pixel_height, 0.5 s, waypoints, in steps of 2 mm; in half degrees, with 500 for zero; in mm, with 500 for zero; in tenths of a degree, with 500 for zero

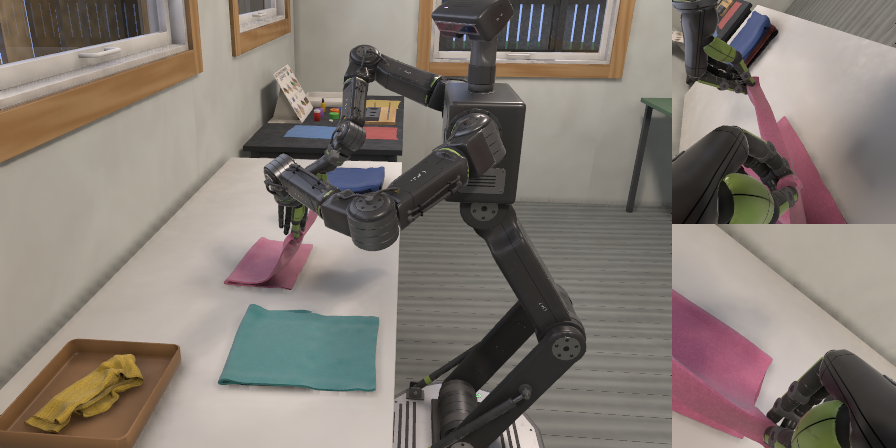R -62 581 1590, 1 100 5, -96 0 28, 0, tips 17 35 124, 22 51 126, 5 44 124, -13 47 122, -28 49 109. L -102 590 1374, -10 99 3, -22 0 -98, 0, tips 18 -50 122, 22 -66 125, 5 -63 125, -13 -59 122, -27 -62 109. Base. Camera 1534, 0 38 93, 100 0 0

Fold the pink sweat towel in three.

R314201475500501500500t503537481i497477488m500493496r500500500l500500500 L295235471500500500500t502473483i499520493m500510496l500500500 B500500500
